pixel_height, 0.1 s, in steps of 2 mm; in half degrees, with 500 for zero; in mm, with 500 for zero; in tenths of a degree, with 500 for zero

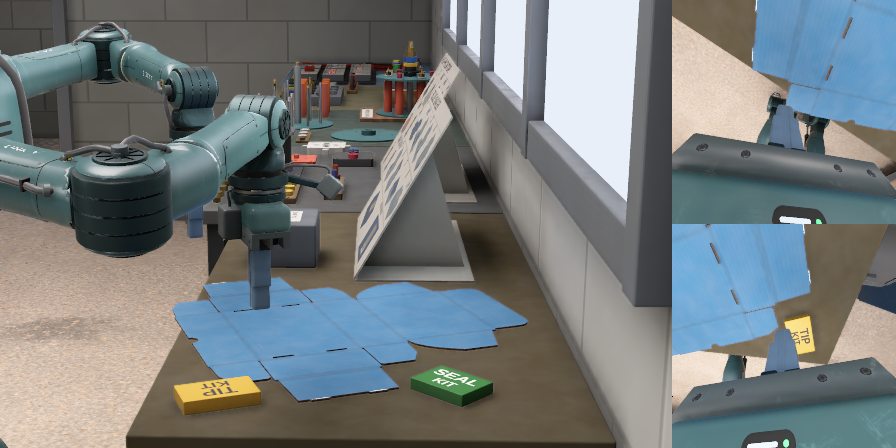R -91 391 1257, 0 100 1, 32 1 -95, 0. L -211 394 1609, -1 100 -1, 32 0 -95, 0. Base. Camera 1305, 0 23 97, 100 0 0

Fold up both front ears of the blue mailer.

R260303453500499500501 L194232452500501500501 B500500500
